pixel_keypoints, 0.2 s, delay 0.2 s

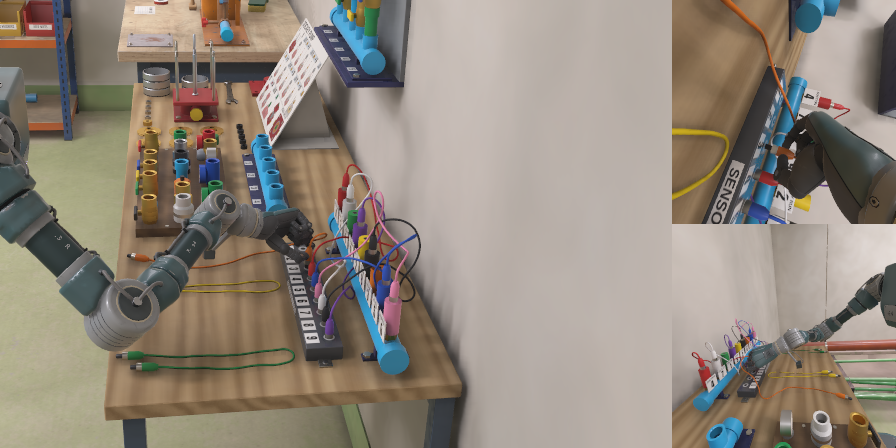R -47 64 1802, 80 60 1, 31 -41 86, 2, tips 18 34 107, 19 58 109, 6 45 62, -10 43 55, -22 42 50. Base. Camera 915, 5 -90 -44

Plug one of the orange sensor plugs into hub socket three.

R431495501477551503480546500t502517490i503483489m500500501r500500501l501501500 B500500500
